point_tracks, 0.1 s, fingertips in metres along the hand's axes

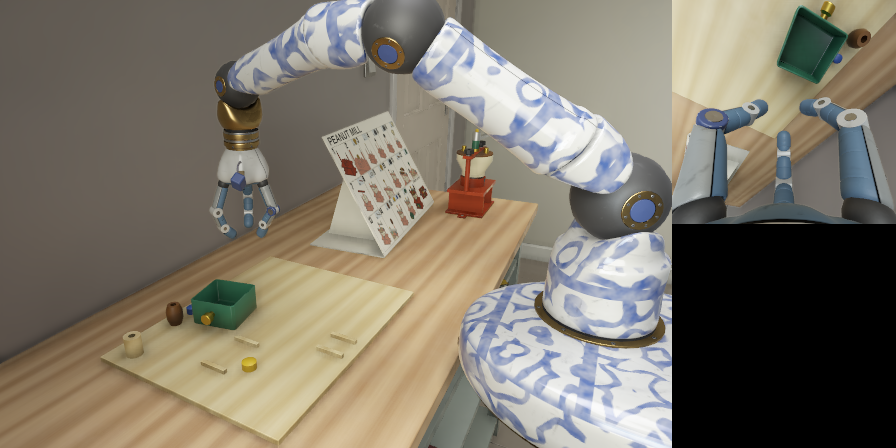R -162 5 899, -1 92 39, -91 -17 38, 42, tips 0 -29 146, 25 14 146, -25 14 146. Base. Camera 475, -2 -94 -35
0: (242.0, 161.9, 0.852)
1: (260.6, 229.0, 0.887)
2: (231.8, 222.9, 0.911)
3 thumb: (0.000, -0.029, 0.146)
4 index: (0.025, 0.014, 0.146)
5 middle: (-0.025, 0.014, 0.146)
base: (0.000, 0.000, 0.000)

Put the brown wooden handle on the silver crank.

0: (216.3, 174.8, 0.830)
1: (234.7, 243.6, 0.864)
2: (206.4, 236.2, 0.888)
4 index: (0.026, 0.014, 0.146)
